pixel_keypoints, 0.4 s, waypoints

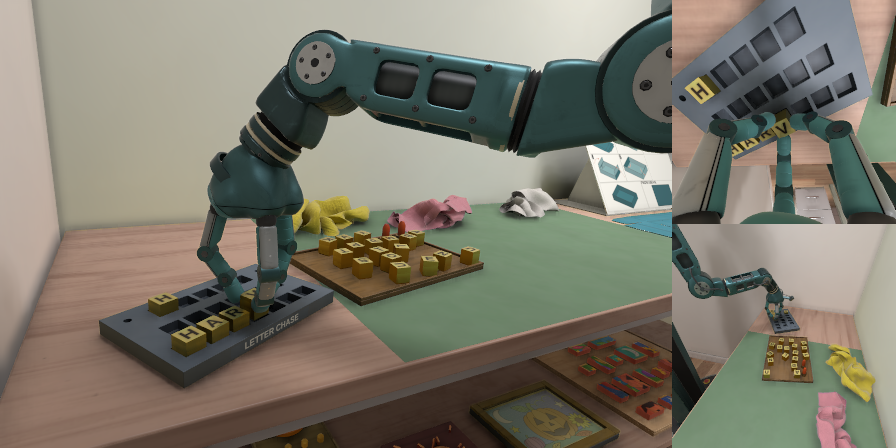R -89 75 469, -6 96 26, 99 8 -8, 21, tips 0 -21 152, 14 8 152, -16 9 152. Camera 248, 6 -96 -26

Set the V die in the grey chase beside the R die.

R420453504407609503430612506t500509497i493495496m513493493
